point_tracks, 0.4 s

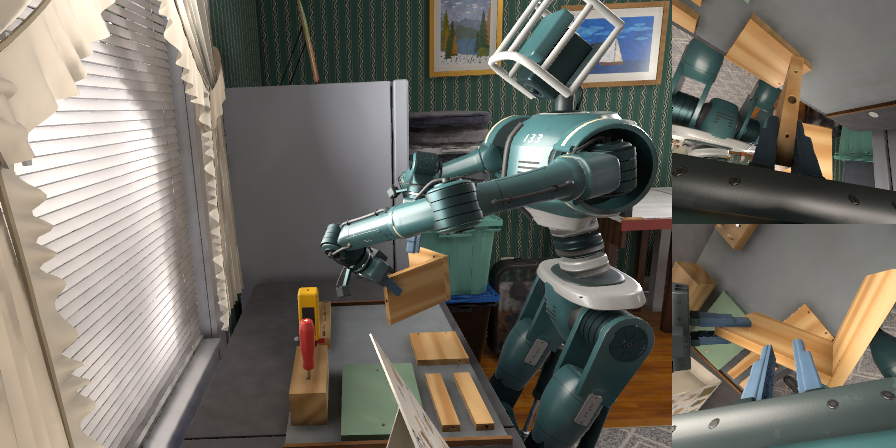R 193 60 1213, -12 99 6, 50 1 87, 22. L 138 155 1162, 65 57 51, -51 -17 84, 15. Base. Camera 1351, -4 -97 -23
0: (418.8, 199.1, 1.205)
1: (409.3, 247.3, 1.195)
2: (415.3, 246.7, 1.231)
10: (361.6, 261.2, 1.101)
11: (388.2, 285.9, 1.176)
12: (397.1, 290.0, 1.147)
base: (0.000, 0.000, 0.000)

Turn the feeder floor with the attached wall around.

0: (404.7, 197.2, 1.225)
1: (395.9, 244.8, 1.223)
2: (409.8, 244.5, 1.241)
10: (381.1, 224.4, 1.051)
11: (407.3, 256.3, 1.119)
12: (412.8, 258.6, 1.102)
